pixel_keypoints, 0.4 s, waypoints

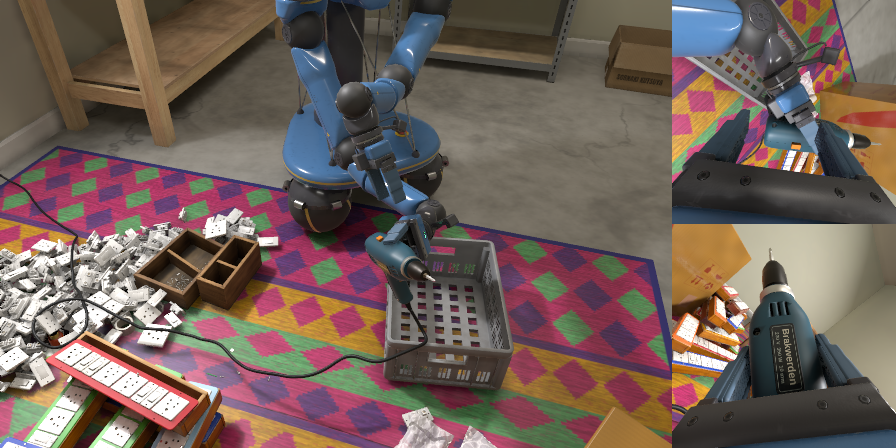R 130 73 1069, -47 42 -78, -33 -90 -28, 76. L 122 -65 1131, 37 90 23, 30 12 -95, 82. Camera 1165, 0 -77 -64

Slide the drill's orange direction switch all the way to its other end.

R604495527584558545577509539 L534401522561478522545470521
